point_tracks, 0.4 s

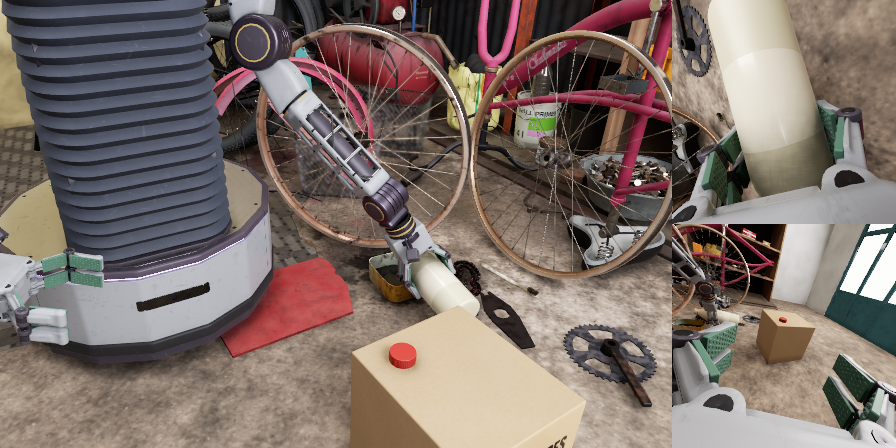R -345 102 742, 98 15 9, 0 49 -87, 112. L 213 122 1219, 48 74 46, -82 57 -6, 82. Camera 803, 0 -87 -49
0: (-5.2, 285.0, 0.732)
1: (102.9, 269.7, 0.800)
2: (64.5, 328.6, 0.685)
10: (406.8, 238.1, 1.163)
11: (410.6, 289.7, 1.216)
12: (447.1, 263.9, 1.222)

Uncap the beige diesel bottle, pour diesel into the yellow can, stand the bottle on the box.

0: (-5.4, 285.1, 0.731)
1: (102.8, 269.7, 0.800)
2: (64.3, 328.7, 0.685)
10: (406.6, 237.8, 1.163)
11: (413.3, 287.7, 1.216)
12: (444.5, 265.5, 1.221)
